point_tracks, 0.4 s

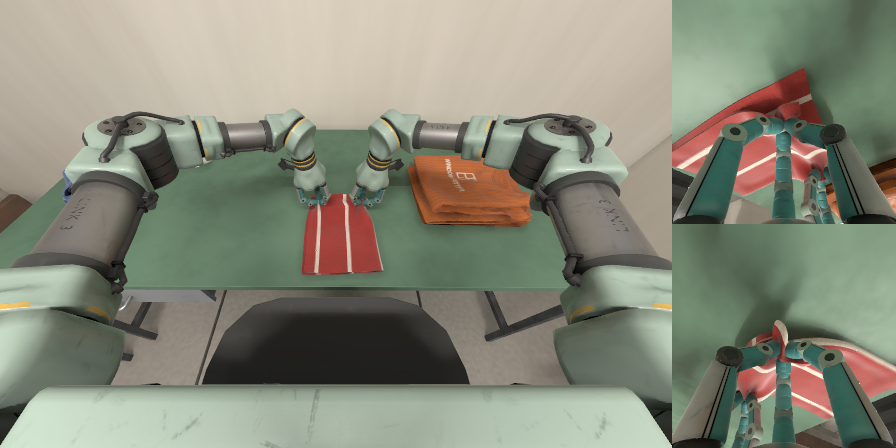R 82 -72 689, -15 55 82, 0 83 -55, 6, tips 0 -12 145, 7 5 145, -11 6 144. L -55 -73 689, 15 54 83, 0 -84 55, 3, tips 0 9 146, 9 -4 143, -7 -5 146. Base. Head 0 52. Camera 1363, 0 -61 -79
0: (373.1, 170.9, 0.590)
1: (361.5, 196.4, 0.696)
2: (362.1, 203.0, 0.681)
3: (0.000, -0.012, 0.145)
4: (0.007, 0.005, 0.145)
5: (-0.011, 0.006, 0.144)
10: (307.4, 170.5, 0.590)
11: (317.4, 196.5, 0.695)
12: (317.1, 202.2, 0.683)
13: (0.000, 0.009, 0.146)
14: (0.009, -0.004, 0.143)
15: (-0.007, -0.005, 0.146)
base: (0.000, 0.000, 0.000)
head: (0.000, 0.909)

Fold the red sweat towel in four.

0: (377.1, 169.7, 0.549)
1: (362.9, 191.7, 0.664)
2: (364.1, 206.1, 0.637)
3: (0.000, 0.016, 0.125)
4: (-0.027, -0.016, 0.111)
5: (0.022, -0.012, 0.114)
10: (304.1, 169.9, 0.548)
11: (316.5, 190.8, 0.665)
12: (315.7, 206.9, 0.636)
13: (0.000, -0.021, 0.123)
14: (-0.022, 0.012, 0.115)
15: (0.030, 0.017, 0.108)
head: (-0.003, 0.908)
